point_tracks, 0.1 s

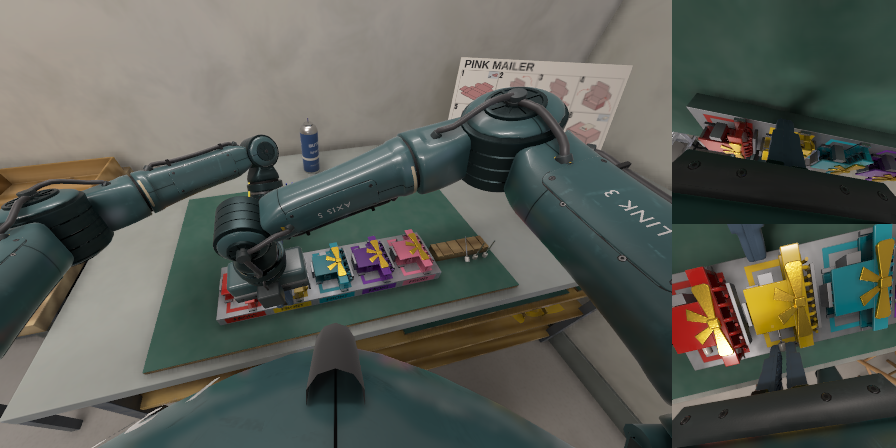R -95 137 457, 7 63 78, 97 -23 10, 8. L -125 60 545, 13 96 26, 97 -17 15, 0. Base. Head 0 46. Camera 1310, 0 -70 -72
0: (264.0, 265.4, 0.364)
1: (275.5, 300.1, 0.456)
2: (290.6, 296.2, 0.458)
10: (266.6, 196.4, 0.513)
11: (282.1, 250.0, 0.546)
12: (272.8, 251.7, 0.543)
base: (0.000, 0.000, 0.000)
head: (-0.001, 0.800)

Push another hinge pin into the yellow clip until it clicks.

0: (263.7, 259.6, 0.373)
1: (277.2, 293.6, 0.466)
2: (287.8, 290.8, 0.467)
10: (267.7, 201.7, 0.520)
11: (283.0, 254.4, 0.553)
12: (273.8, 256.2, 0.549)
head: (0.000, 0.800)
